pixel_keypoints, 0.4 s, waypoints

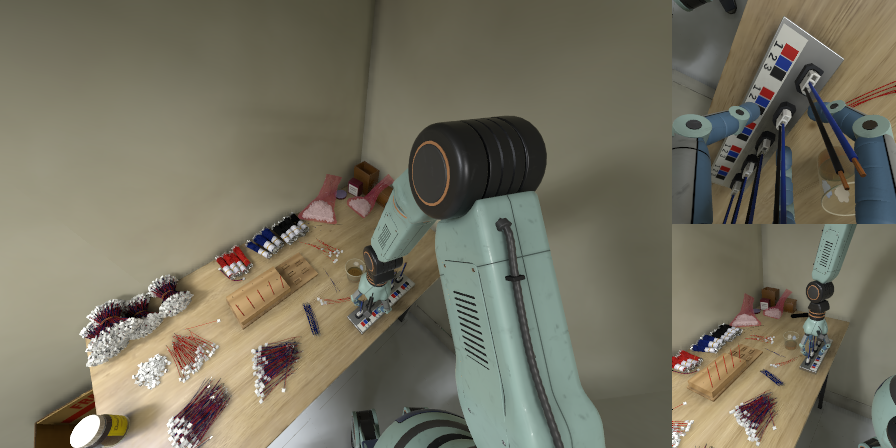R 112 245 772, 0 66 75, -65 -57 50, 53, tips 0 -35 147, 30 17 147, -30 17 146. Base. Camera 796, 0 -65 -76

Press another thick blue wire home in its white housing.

R537591520542632515524604520t500499500i500500500m500500500
